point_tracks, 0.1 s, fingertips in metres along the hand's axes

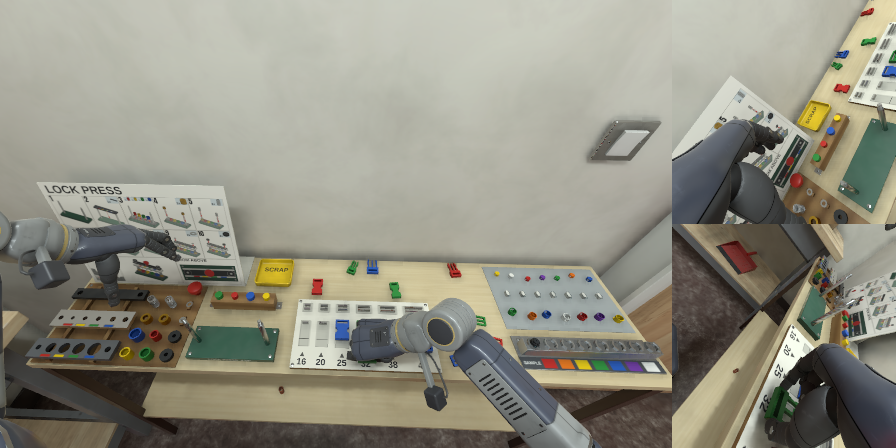R 67 288 622, 0 58 81, -100 -3 2, 22, tips 14 21 124, 15 70 125, 7 45 63, -10 42 56, -22 42 51. L -348 95 528, 0 72 70, -54 59 -60, 96, tips 15 12 123, 21 -106 124, 4 -106 125, -13 -107 122, -28 -104 102. Base. Camera 1482, 0 -71 -70
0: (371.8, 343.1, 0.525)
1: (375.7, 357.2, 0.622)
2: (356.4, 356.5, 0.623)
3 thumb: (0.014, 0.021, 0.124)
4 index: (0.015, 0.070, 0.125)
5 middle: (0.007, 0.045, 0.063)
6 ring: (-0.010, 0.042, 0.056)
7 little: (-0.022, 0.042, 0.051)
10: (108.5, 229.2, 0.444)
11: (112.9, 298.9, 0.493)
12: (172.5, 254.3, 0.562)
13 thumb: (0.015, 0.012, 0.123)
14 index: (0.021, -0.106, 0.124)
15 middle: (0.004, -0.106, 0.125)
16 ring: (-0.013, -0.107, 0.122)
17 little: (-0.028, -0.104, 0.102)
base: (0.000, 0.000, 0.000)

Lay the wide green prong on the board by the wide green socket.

0: (370.7, 344.9, 0.528)
1: (371.5, 358.6, 0.625)
2: (359.4, 357.9, 0.626)
3 thumb: (0.015, 0.036, 0.122)
4 index: (0.016, 0.056, 0.123)
5 middle: (0.007, 0.044, 0.063)
7 little: (-0.021, 0.042, 0.051)
10: (108.3, 229.3, 0.443)
11: (112.7, 299.0, 0.492)
12: (172.4, 254.4, 0.562)
